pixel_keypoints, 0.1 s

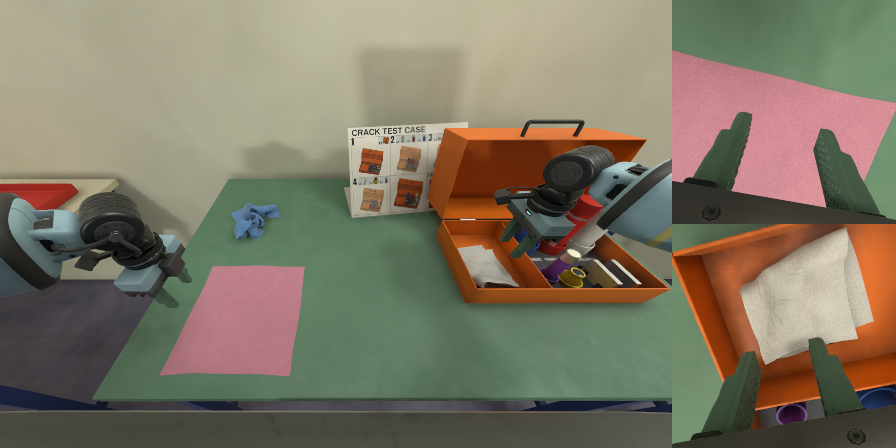R 423 51 540, 0 71 70, 0 -70 71, 39. L -344 145 489, 0 72 70, 1 -70 72, 49. Base. Head 0 44. Camera 548, 0 -72 -70

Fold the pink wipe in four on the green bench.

R702475492 L311549498 B500500500 E500500
